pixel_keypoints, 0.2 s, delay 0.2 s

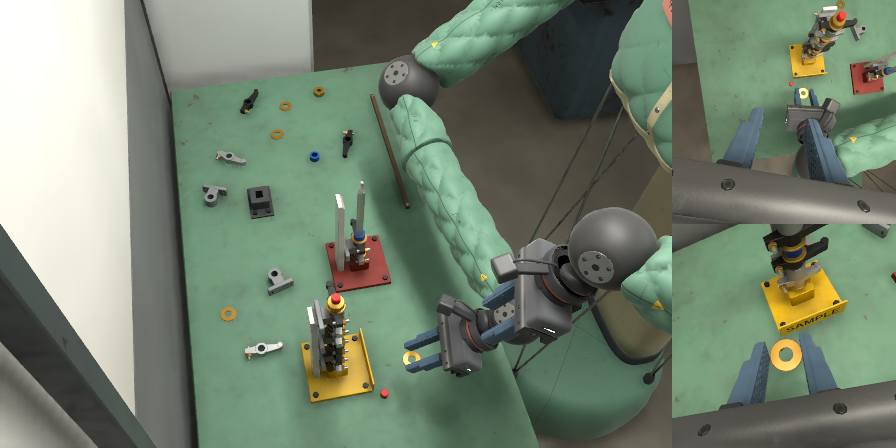R 134 229 1181, -72 41 56, -1 -81 58, 31. L 204 123 881, -42 46 78, 15 -81 57, 40. Base. Camera 1981, 0 -58 -82

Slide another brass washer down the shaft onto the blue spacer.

R616561480561622480558587477 L717585500 B500500500
